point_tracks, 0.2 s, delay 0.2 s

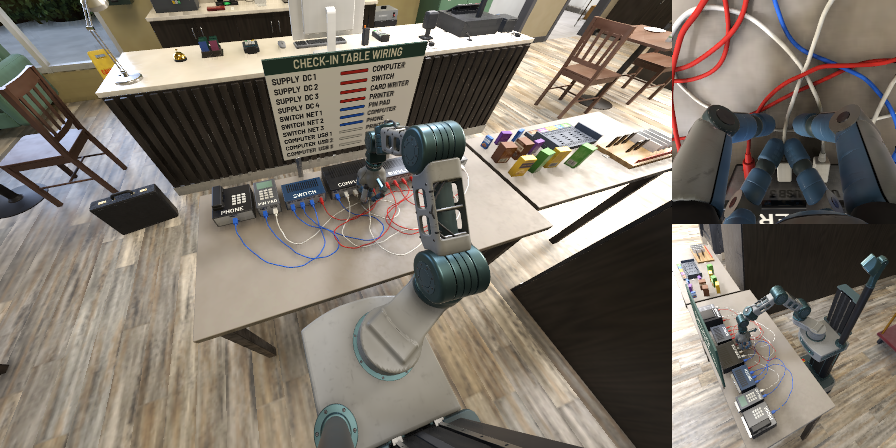R 134 -117 935, -1 57 82, -89 -38 25, 18, tips 0 -25 158, 26 0 157, 0 12 159, -11 0 159. Base. Head -17 54. Camera 719, 0 -59 -81
0: (371.1, 173.3, 0.837)
1: (371.3, 196.5, 0.931)
2: (362.8, 193.3, 0.940)
3: (0.000, -0.025, 0.158)
4: (0.026, 0.000, 0.157)
5: (0.000, 0.012, 0.159)
6: (-0.011, 0.000, 0.159)
base: (0.000, 0.000, 0.000)
head: (-0.301, 0.941)

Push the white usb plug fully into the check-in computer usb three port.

0: (370.2, 172.2, 0.841)
1: (368.5, 194.1, 0.939)
2: (363.5, 192.2, 0.944)
3: (0.000, -0.026, 0.158)
5: (0.000, -0.001, 0.152)
6: (0.001, 0.000, 0.152)
head: (-0.300, 0.941)
